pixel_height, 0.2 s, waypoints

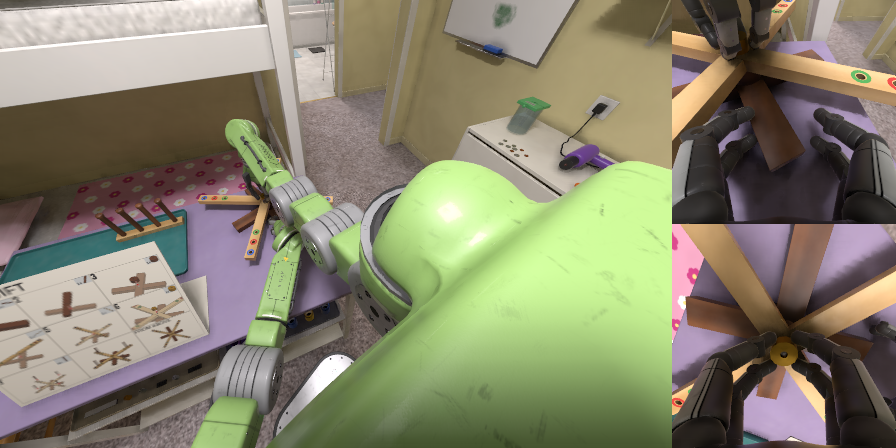R -273 610 610, 0 100 0, 87 0 -50, 15, tips 18 -15 146, 18 16 147, -18 16 147, -18 -17 146. L -181 660 530, -22 57 79, 96 0 28, 65, tips 18 40 146, 18 -41 146, -18 -41 146, -18 41 146. Base. Head -50 52. Camera 691, 0 79 61, 100 0 0

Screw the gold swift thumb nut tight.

R263195080500502500499t500500500i500499499m500492500r500506501 L287219032500500500501t500499500i500501500m500501500r500499500 B500500500
